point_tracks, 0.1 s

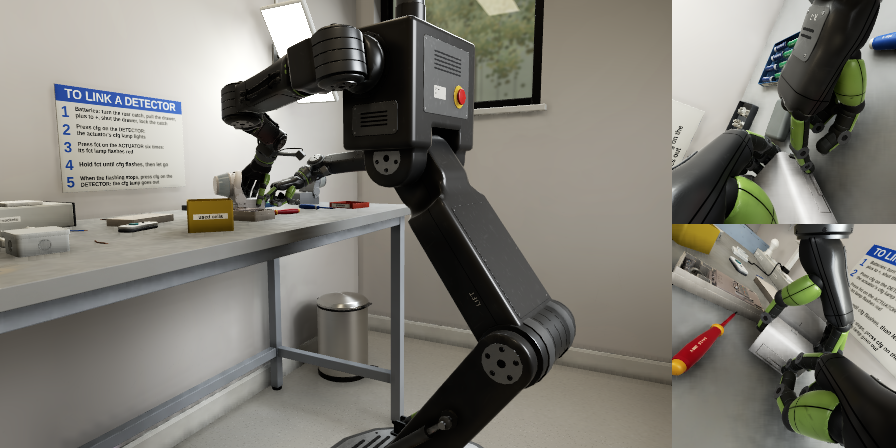R -195 -39 1549, -27 96 -5, -84 -26 -48, 0, tips 33 77 95, 28 107 122, 6 40 64, -10 37 59, -22 38 55. L -255 -70 1479, -21 98 2, 43 10 -90, 75, tips 15 -3 124, 20 -92 125, 3 -92 125, -13 -92 122, -29 -99 105. Base. Camera 988, -1 -99 -12
0: (286.0, 176.2, 1.555)
1: (278.6, 211.9, 1.554)
2: (273.2, 210.2, 1.544)
3: (0.033, 0.077, 0.095)
4: (0.028, 0.107, 0.122)
5: (0.006, 0.040, 0.064)
6: (-0.010, 0.037, 0.059)
7: (-0.022, 0.038, 0.055)
10: (261.6, 163.3, 1.477)
11: (258.0, 201.6, 1.436)
12: (249.8, 199.8, 1.521)
13: (0.015, -0.003, 0.124)
14: (0.020, -0.092, 0.125)
15: (0.003, -0.092, 0.125)
16: (-0.013, -0.092, 0.122)
17: (-0.029, -0.099, 0.105)
base: (0.000, 0.000, 0.000)

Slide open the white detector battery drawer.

0: (283.9, 175.7, 1.549)
1: (277.8, 211.8, 1.550)
2: (272.3, 210.3, 1.540)
3: (0.033, 0.078, 0.094)
4: (0.030, 0.112, 0.120)
6: (-0.010, 0.037, 0.058)
10: (262.6, 165.6, 1.478)
11: (258.6, 203.8, 1.444)
12: (251.9, 202.2, 1.516)
13: (0.019, -0.049, 0.115)
14: (0.021, -0.065, 0.124)
15: (0.004, -0.079, 0.124)
16: (-0.012, -0.087, 0.122)
17: (-0.028, -0.099, 0.105)
